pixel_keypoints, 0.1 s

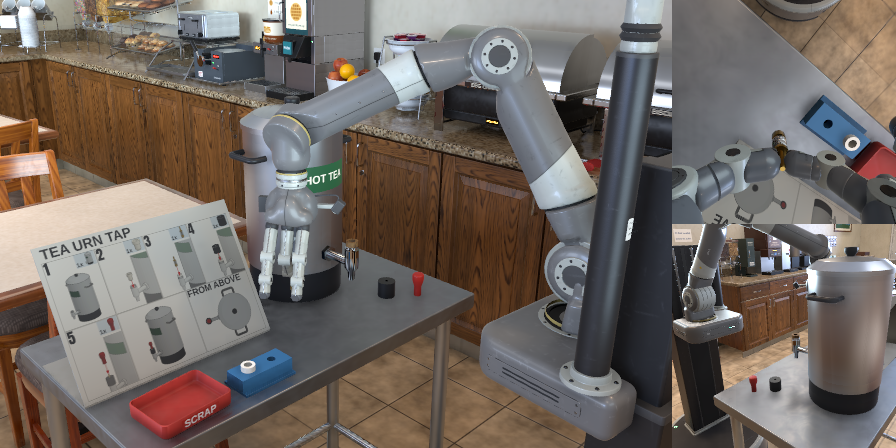R -85 94 1401, 0 96 30, -18 29 -94, 1, tips 0 -15 157, 30 100 175, 0 9 159, -30 99 175. Camera 759, 0 -94 -35

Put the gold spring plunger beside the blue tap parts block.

R444513481446599480444603483t500504498i500500500m500494497r500500500
